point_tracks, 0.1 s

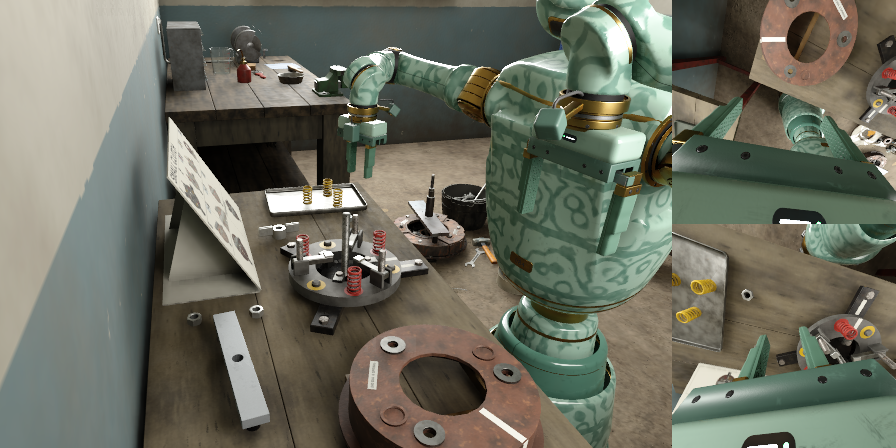R 55 -127 1181, -3 90 43, 70 33 -64, 42. L 273 -3 605, -2 90 44, -45 -40 80, 110. Base. Camera 582, 2 -90 -44
0: (361.5, 118.0, 1.129)
1: (349.2, 165.4, 1.201)
2: (368.5, 172.4, 1.161)
10: (586.8, 122.3, 0.552)
11: (522.7, 200.9, 0.657)
12: (610.8, 244.6, 0.554)
base: (0.000, 0.000, 0.000)

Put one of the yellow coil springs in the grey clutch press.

0: (354.2, 113.2, 1.178)
1: (342.0, 159.0, 1.249)
2: (362.0, 165.1, 1.213)
10: (586.7, 122.2, 0.552)
11: (522.6, 200.9, 0.657)
12: (610.8, 244.5, 0.553)
